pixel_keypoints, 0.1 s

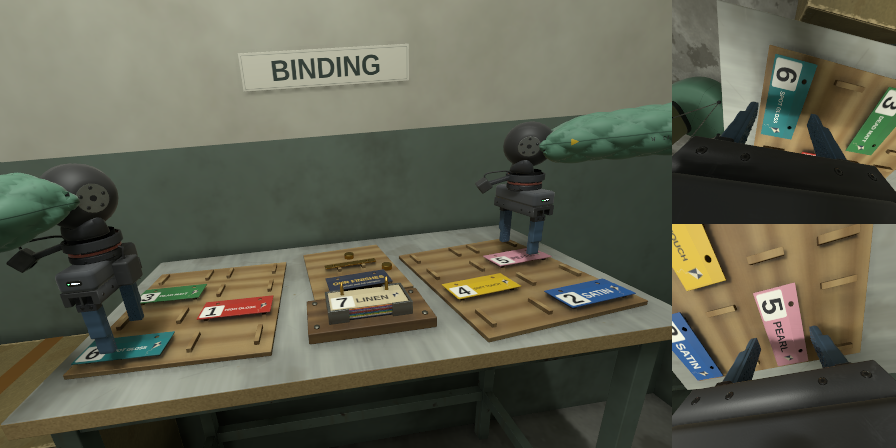R 399 39 694, 7 95 30, -22 -28 93, 69. L -331 161 490, 7 95 31, -9 -30 95, 69. Camera 331, -7 -95 -30

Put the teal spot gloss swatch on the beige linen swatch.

R685445500 L261547500299629500267683500
